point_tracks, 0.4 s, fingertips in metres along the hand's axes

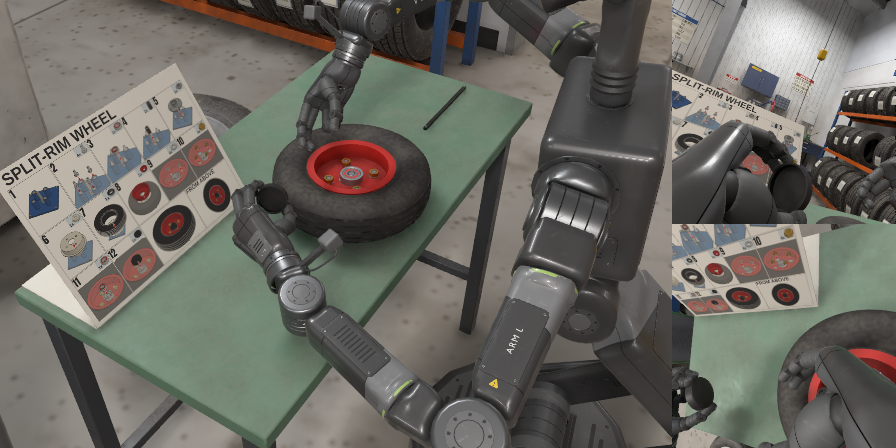R -28 -160 1273, -3 92 -39, -60 30 74, 66, tips 15 7 125, 24 89 126, 6 88 125, -10 40 65, -21 39 59. L -106 -40 1183, 11 -48 87, 84 51 18, 45, tips 14 -16 124, 25 -76 125, 7 -76 125, -10 -43 56, -22 -41 51. Base. Camera 940, 0 -75 -66
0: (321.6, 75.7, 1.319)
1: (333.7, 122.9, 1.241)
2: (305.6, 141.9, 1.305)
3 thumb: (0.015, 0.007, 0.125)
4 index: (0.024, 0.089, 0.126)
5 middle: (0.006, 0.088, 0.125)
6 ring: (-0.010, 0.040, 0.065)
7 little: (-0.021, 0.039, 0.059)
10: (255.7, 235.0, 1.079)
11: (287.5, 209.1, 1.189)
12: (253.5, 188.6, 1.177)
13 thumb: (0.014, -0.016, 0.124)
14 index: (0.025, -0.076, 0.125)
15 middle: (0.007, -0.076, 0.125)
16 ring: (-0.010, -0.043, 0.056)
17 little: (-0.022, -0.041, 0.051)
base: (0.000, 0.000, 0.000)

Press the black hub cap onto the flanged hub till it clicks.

0: (295.8, 102.8, 1.277)
1: (298.7, 141.1, 1.178)
2: (274.3, 166.7, 1.240)
4 index: (0.024, 0.087, 0.126)
6 ring: (-0.010, 0.040, 0.066)
7 little: (-0.021, 0.039, 0.060)
10: (253.5, 245.3, 1.077)
11: (282.1, 197.6, 1.167)
12: (254.7, 183.6, 1.152)
13 thumb: (0.016, -0.031, 0.122)
14 index: (0.024, -0.068, 0.124)
15 middle: (0.006, -0.069, 0.123)
16 ring: (-0.011, -0.042, 0.056)
17 little: (-0.021, -0.041, 0.052)
